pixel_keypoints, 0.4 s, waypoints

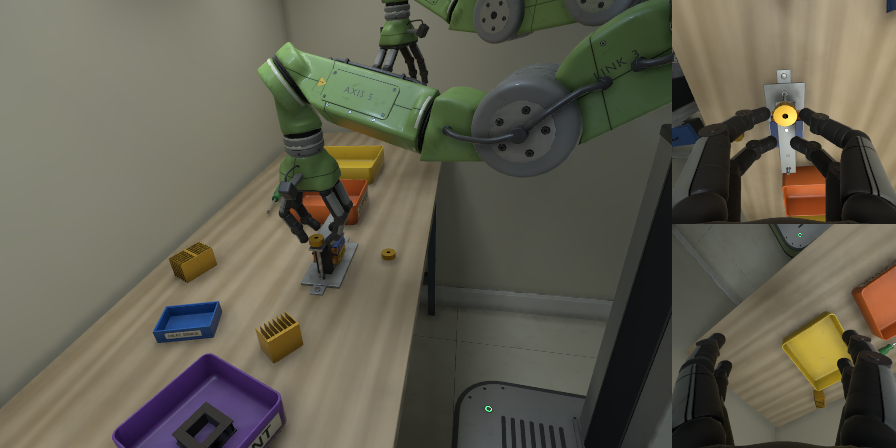R 161 -352 1018, 11 87 48, -77 38 -51, 126, tips 18 -74 147, 18 74 147, -18 74 147, -18 -74 147. L -26 12 687, 13 83 54, -93 -8 35, 31, tips 18 24 147, 18 -23 146, -18 -15 144, -18 16 144. Base. Camera 435, -11 -87 -49

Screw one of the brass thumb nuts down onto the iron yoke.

Rm500500500 L466415500460520468488502530t500501500i500499500m500492503r500508503 B500500500
